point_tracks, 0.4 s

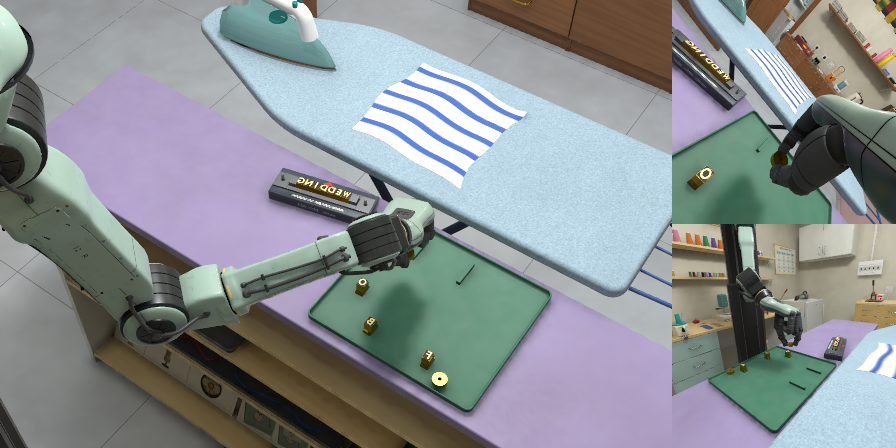R 125 47 1668, 20 55 81, 34 -81 47, 9, tips 19 37 148, 21 75 150, 8 54 76, -13 51 67. Camera 1408, -1 -65 -76
0: (396.0, 211.5, 1.570)
1: (403.4, 256.4, 1.661)
2: (408.3, 242.9, 1.674)
3: (0.019, 0.037, 0.148)
4: (0.021, 0.075, 0.150)
5: (0.008, 0.054, 0.076)
6: (-0.013, 0.051, 0.067)

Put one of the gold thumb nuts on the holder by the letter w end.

0: (374.7, 169.4, 1.626)
1: (383.0, 213.9, 1.717)
2: (383.8, 204.9, 1.729)
3: (0.021, 0.054, 0.143)
4: (0.024, 0.056, 0.144)
5: (0.008, 0.053, 0.077)
